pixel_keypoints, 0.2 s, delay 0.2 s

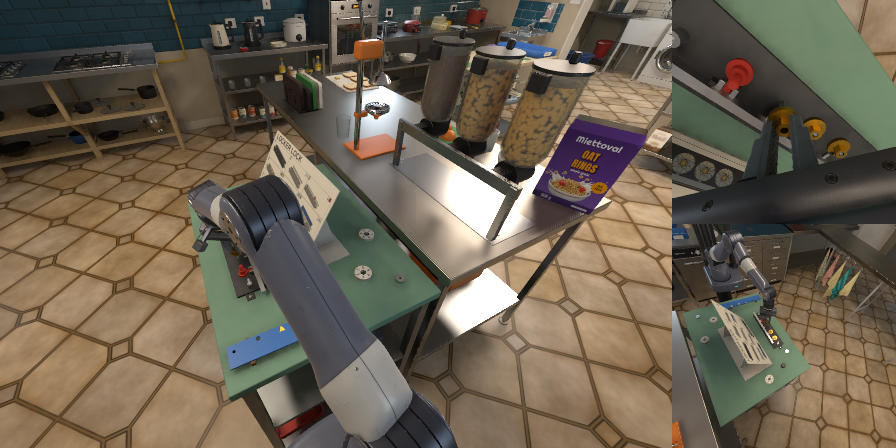R -303 72 861, 1 60 80, -100 -4 4, 15. Base. Camera 693, 0 -74 -67

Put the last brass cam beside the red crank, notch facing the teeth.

R387509520403543518397543517 B500500500
